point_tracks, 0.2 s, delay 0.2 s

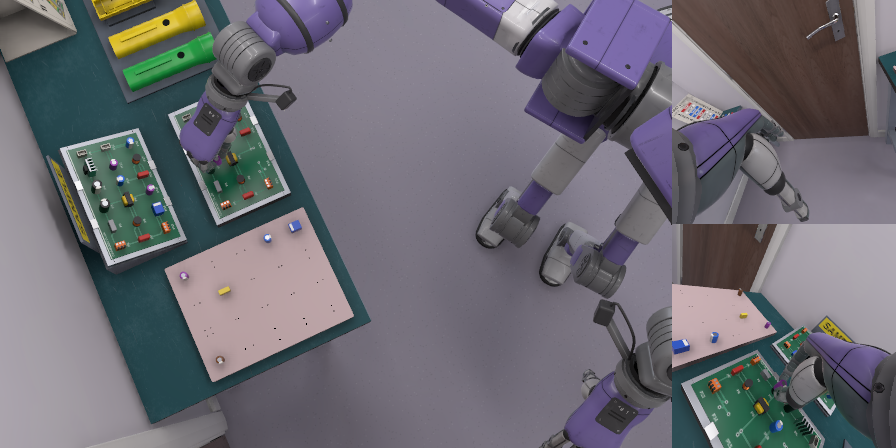R -195 -108 1238, -4 24 97, -65 73 -21, 1, tips 15 36 124, 16 60 125, 6 44 68, -10 41 60. L 308 253 1002, -1 20 98, 53 -83 18, 96, tips 15 12 123, 21 -106 124, 4 -106 125, -13 -107 122. Base. Camera 2048, 2 -21 -98
0: (207.1, 130.3, 1.122)
1: (220.2, 152.5, 1.240)
2: (211.5, 161.6, 1.236)
3: (0.015, 0.036, 0.124)
4: (0.016, 0.060, 0.125)
5: (0.006, 0.044, 0.068)
6: (-0.010, 0.041, 0.060)
10: (600.5, 418.5, 0.885)
11: (588.5, 376.0, 1.013)
12: (547.3, 452.9, 0.992)
13: (0.015, 0.012, 0.123)
14: (0.021, -0.106, 0.124)
15: (0.004, -0.106, 0.125)
16: (-0.013, -0.107, 0.122)
base: (0.000, 0.000, 0.000)

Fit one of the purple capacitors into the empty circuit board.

0: (202.6, 92.7, 1.136)
1: (215.1, 117.3, 1.254)
2: (209.6, 127.8, 1.250)
3: (0.016, 0.041, 0.123)
4: (0.016, 0.056, 0.124)
10: (600.3, 418.4, 0.885)
11: (588.5, 375.9, 1.013)
12: (547.3, 452.8, 0.992)
